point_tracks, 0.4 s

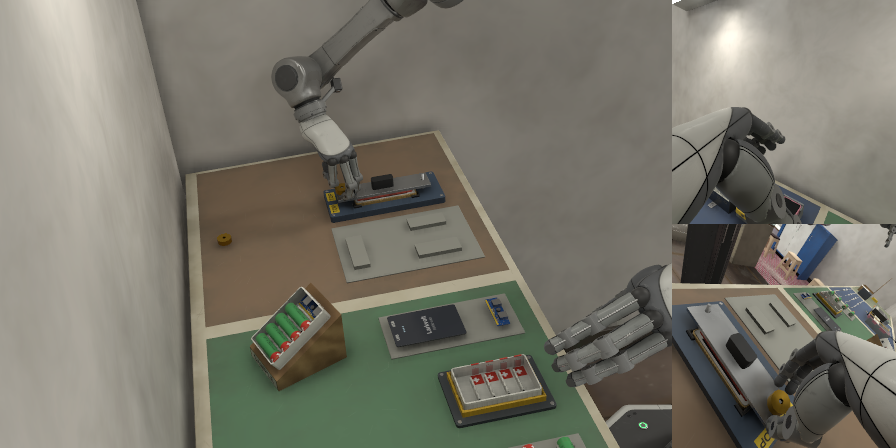R 12 -74 1642, 9 81 58, 53 45 -72, 34, tips 14 25 134, 26 76 135, 7 76 135, -11 43 71. L 244 111 843, -74 47 49, 46 -18 87, 104, tips 9 10 133, 25 -112 135, 7 -113 135, -11 -113 131. Base. Camera 944, -10 -81 -58
0: (335.6, 132.5, 1.573)
1: (333.7, 179.8, 1.662)
2: (348.3, 191.3, 1.623)
3: (0.014, 0.025, 0.134)
4: (0.026, 0.076, 0.135)
5: (0.007, 0.076, 0.135)
6: (-0.011, 0.043, 0.071)
10: (686.7, 281.4, 0.784)
11: (587.6, 315.6, 0.896)
12: (561.5, 351.5, 0.789)
13: (0.009, 0.010, 0.133)
14: (0.025, -0.112, 0.135)
15: (0.007, -0.113, 0.135)
16: (-0.011, -0.113, 0.131)
base: (0.000, 0.000, 0.000)

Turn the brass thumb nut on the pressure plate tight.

0: (335.3, 132.3, 1.572)
1: (328.0, 185.8, 1.645)
2: (355.2, 184.3, 1.639)
4: (0.026, 0.075, 0.135)
5: (0.007, 0.075, 0.135)
10: (686.9, 281.4, 0.783)
11: (587.8, 315.6, 0.896)
12: (561.6, 351.6, 0.789)
